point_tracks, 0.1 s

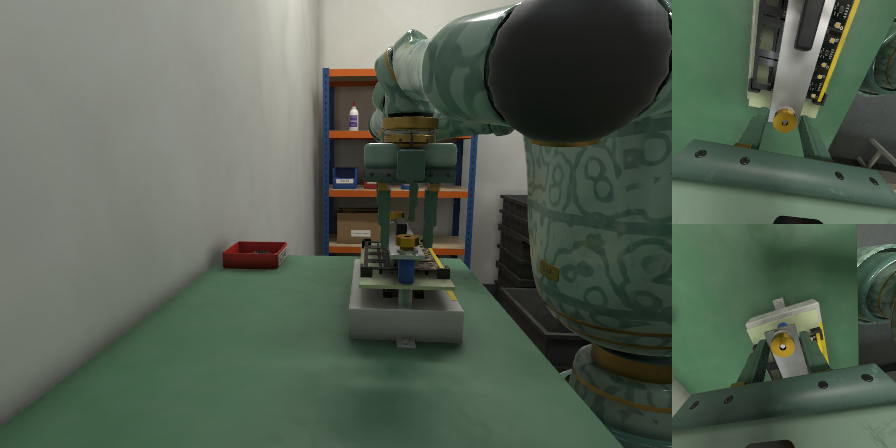R 111 -18 772, 0 99 17, 99 2 -14, 44. L 92 18 552, -1 98 17, 100 2 -9, 44. Base. Camera 249, 0 -99 -17
0: (397.0, 146.5, 0.752)
1: (378.0, 212.9, 0.776)
2: (413.3, 213.5, 0.767)
10: (408.4, 143.2, 0.531)
11: (430.0, 237.1, 0.549)
12: (380.7, 235.9, 0.555)
base: (0.000, 0.000, 0.000)

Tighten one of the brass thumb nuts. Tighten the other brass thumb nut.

0: (396.8, 141.1, 0.750)
1: (377.8, 207.8, 0.774)
2: (413.1, 208.3, 0.766)
10: (408.9, 135.4, 0.530)
11: (430.7, 229.9, 0.547)
12: (381.2, 228.8, 0.553)
